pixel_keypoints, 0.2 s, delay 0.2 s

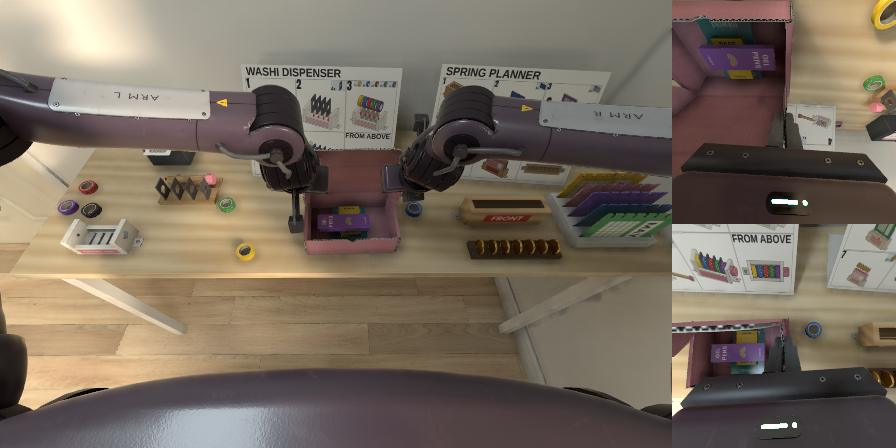R 140 -86 621, -2 1 100, 100 -7 3, 2. L -69 -83 619, 1 2 100, -100 -6 1, 2. Base. Head 0 56. Camera 639, 0 -56 -83

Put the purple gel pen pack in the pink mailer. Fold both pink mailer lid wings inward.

R575470512557459507563459506 L463474513466462506473462507 B500500500 E501500
